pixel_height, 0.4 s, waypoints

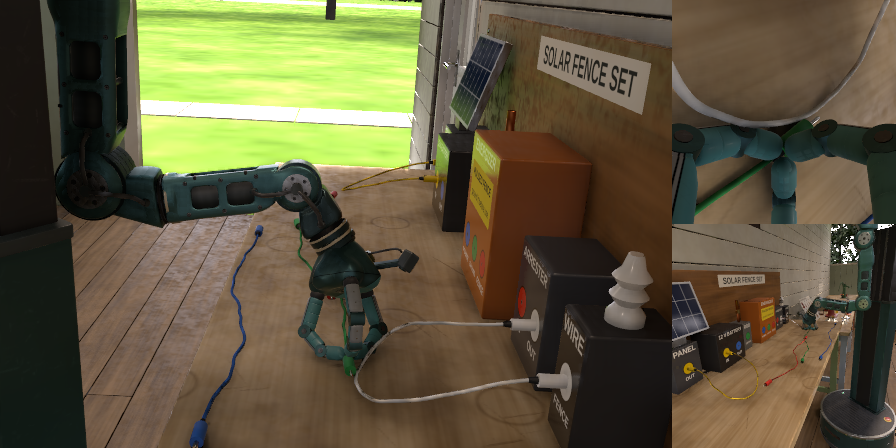R 40 460 824, 11 79 -60, -77 -31 -55, 7, tips 0 -11 136, 9 5 134, -13 8 135. Base. Camera 469, 1 32 95, 100 -5 0

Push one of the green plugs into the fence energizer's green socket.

R351343032500500500493t500504498i497498499m505497497 B500500500
